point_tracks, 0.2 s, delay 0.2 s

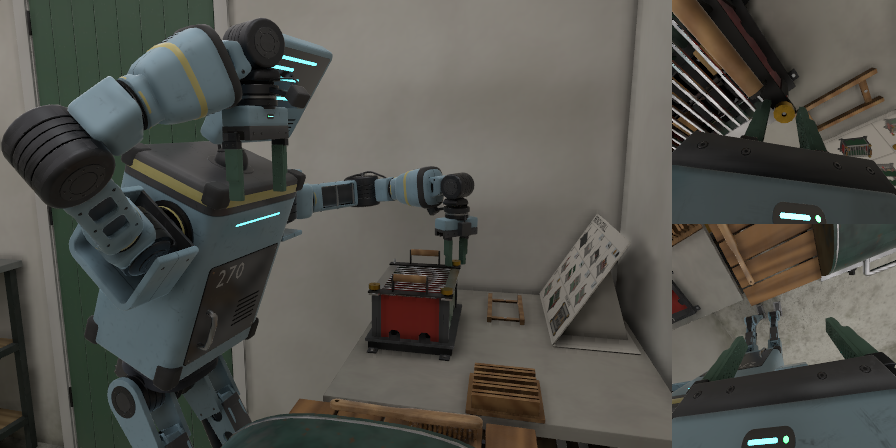R -116 -55 826, 2 98 18, -41 17 -90, 110. L 331 102 1501, 1 98 18, 90 -9 43, 36. Base. Camera 532, -2 -98 -18
0: (255.1, 106.6, 0.805)
1: (280.1, 182.6, 0.885)
2: (234.0, 192.0, 0.768)
10: (455.6, 217.0, 1.479)
11: (462.5, 258.5, 1.513)
12: (446.2, 260.9, 1.488)
base: (0.000, 0.000, 0.000)

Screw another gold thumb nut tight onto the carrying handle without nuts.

0: (254.9, 106.5, 0.805)
1: (280.0, 182.5, 0.885)
2: (233.9, 191.9, 0.768)
10: (455.5, 217.0, 1.479)
11: (457.8, 259.5, 1.503)
12: (451.1, 259.9, 1.498)
